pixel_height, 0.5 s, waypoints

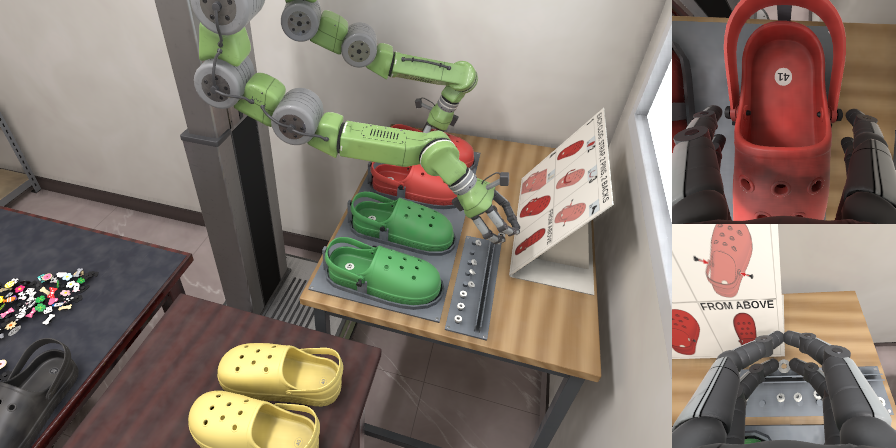R 367 758 830, 68 70 -23, -34 2 -94, 0, tips 18 -7 146, 18 7 146, -18 13 146, -18 -14 146. L 260 854 1354, -32 94 12, 33 0 94, 126, tips 18 77 145, 18 -77 145, -18 -79 144, -18 79 144. Base. Camera 898, -2 66 75, 100 3 0

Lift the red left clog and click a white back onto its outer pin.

R507230140t500502499i500497498m500495498r500505498 L424143045500500500496t500497501i500504502m500506503r500494503 B500500500
